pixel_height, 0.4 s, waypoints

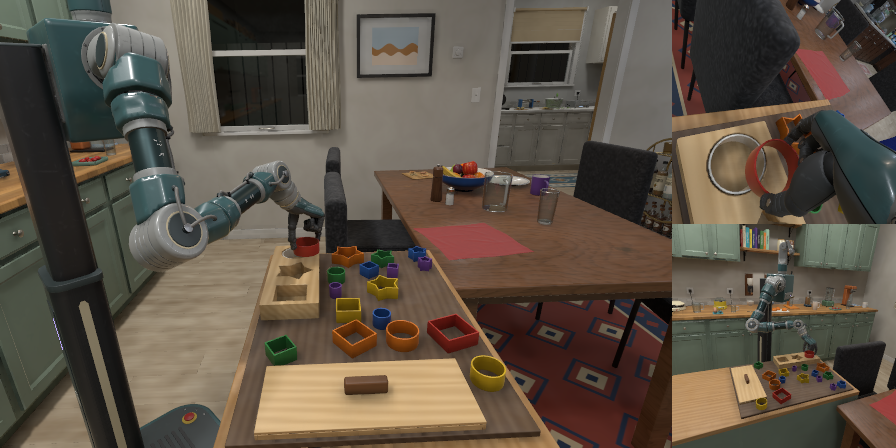R -88 394 972, 1 100 0, 73 0 68, 46, tips 15 4 125, 14 86 125, 6 45 63, -10 43 56, -22 41 51. Base. Camera 492, -1 34 94, 100 2 0

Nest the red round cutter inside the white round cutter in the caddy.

R294238094500500500485t500512500i501488500m500500500r500500500l500500500 B500500500
